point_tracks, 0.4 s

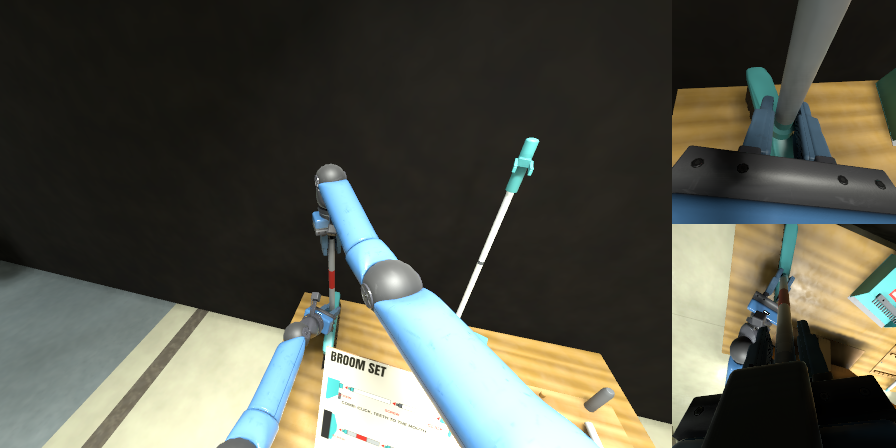R -14 73 772, 0 82 57, 97 -14 20, 30. L -11 307 936, 45 -5 89, 86 29 -42, 25. Base. Head 0 34. Camera 926, 0 -82 -57
0: (330.0, 213.5, 0.703)
1: (322.0, 249.0, 0.767)
2: (338.5, 246.4, 0.777)
10: (314.7, 321.0, 0.829)
11: (337.3, 311.0, 0.927)
12: (326.7, 305.6, 0.945)
base: (0.000, 0.000, 0.000)
head: (0.002, 0.601)

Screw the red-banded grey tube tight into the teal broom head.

0: (330.1, 213.5, 0.705)
1: (327.0, 252.9, 0.753)
2: (333.5, 242.8, 0.792)
10: (314.8, 321.1, 0.829)
11: (334.5, 309.6, 0.932)
12: (329.6, 307.2, 0.940)
base: (0.000, 0.000, 0.001)
head: (0.005, 0.602)
